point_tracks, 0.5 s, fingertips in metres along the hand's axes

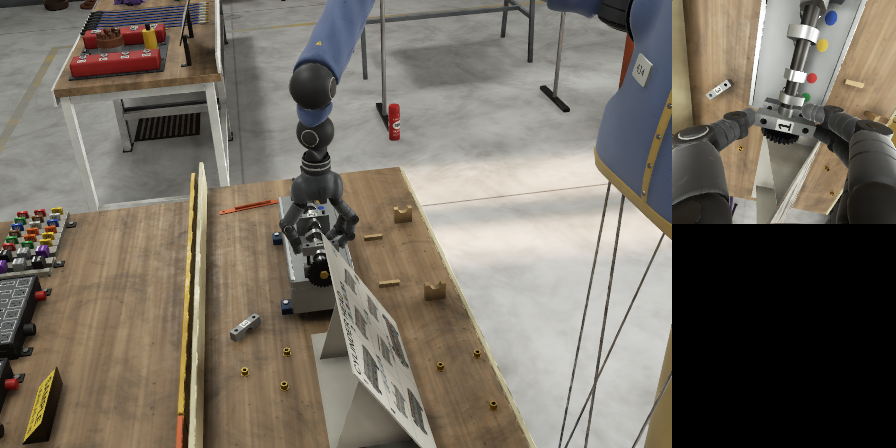R -38 39 1635, 1 86 52, 95 -17 25, 64, tips 0 -47 177, 15 31 170, -15 49 172. Base. Camera 1081, -5 -85 -52
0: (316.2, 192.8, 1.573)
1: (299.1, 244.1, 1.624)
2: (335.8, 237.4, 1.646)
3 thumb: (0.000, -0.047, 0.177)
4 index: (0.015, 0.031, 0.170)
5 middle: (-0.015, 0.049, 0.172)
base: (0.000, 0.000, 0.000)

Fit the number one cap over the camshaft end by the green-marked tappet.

0: (316.8, 198.1, 1.580)
1: (303.1, 248.4, 1.633)
2: (333.0, 243.0, 1.651)
3 thumb: (0.000, -0.033, 0.174)
5 middle: (-0.015, 0.029, 0.169)
